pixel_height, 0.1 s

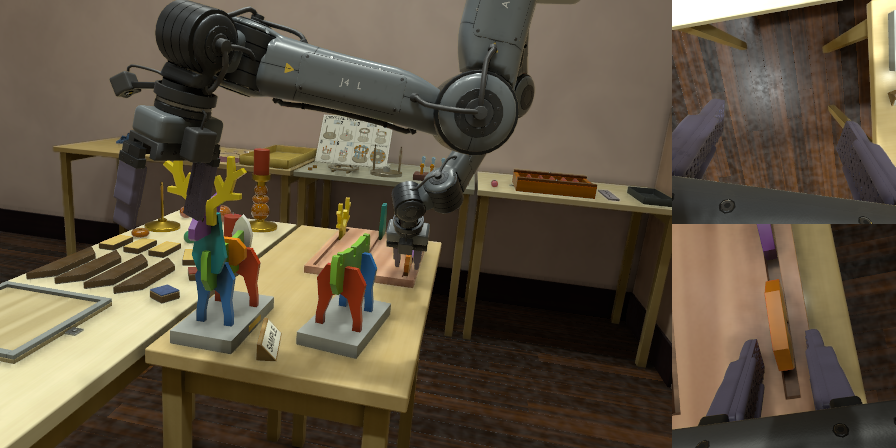R 202 423 1295, 13 84 53, 97 0 -24, 36. L -201 168 651, -22 98 4, 54 8 84, 94. Base. Camera 452, 2 25 97, 100 -6 0

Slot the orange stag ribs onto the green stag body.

R406263022500500500500 L161211284 B500500500
